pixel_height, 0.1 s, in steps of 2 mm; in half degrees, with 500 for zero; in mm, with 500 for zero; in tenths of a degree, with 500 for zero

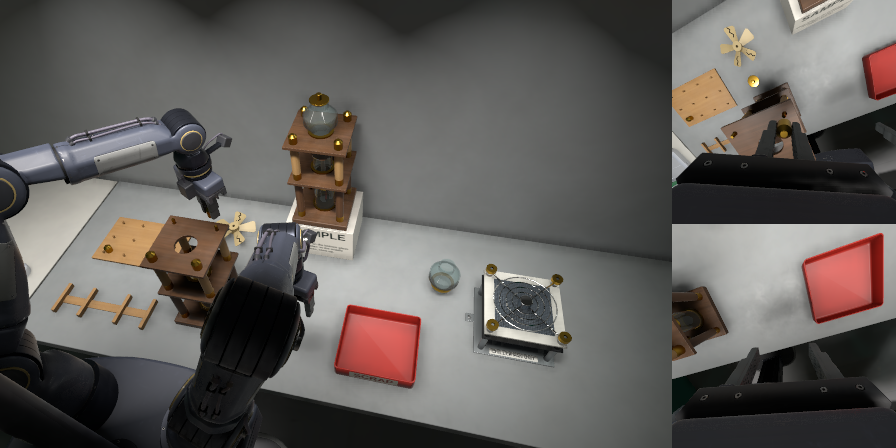R -112 836 477, 0 100 0, 91 0 -41, 70. L -304 736 667, -1 100 0, 76 0 -65, 21. Base. Camera 1887, -2 77 64, 100 2 0

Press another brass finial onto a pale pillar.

R292303525 L210209576500501500479 B500500500
